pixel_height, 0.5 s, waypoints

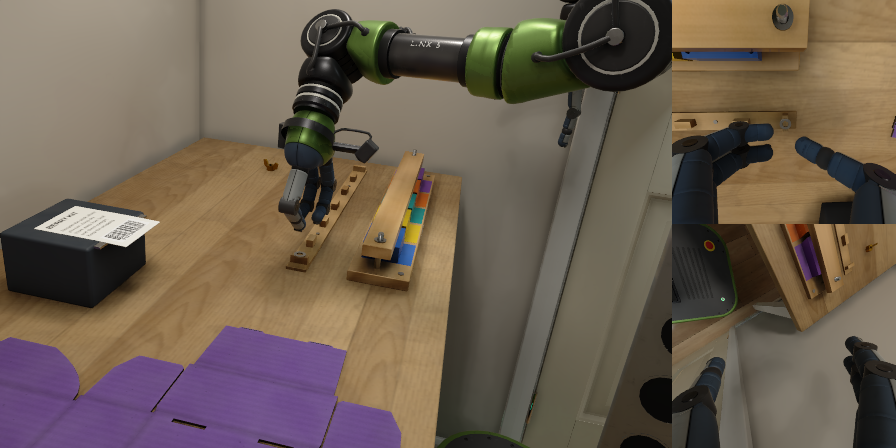R 382 212 1090, -33 91 24, -74 -41 54, 126, tips 0 -75 146, 12 74 147, -12 74 147. L -14 315 728, -1 100 -3, -32 -3 -95, 20, tips 0 19 129, 12 -18 130, -12 -17 130. Base. Camera 373, 4 39 92, 100 -9 0

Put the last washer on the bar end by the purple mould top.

R531114161i500500500m500500500 L296253015499490500501t500500500i500500500m500500500 B500500500
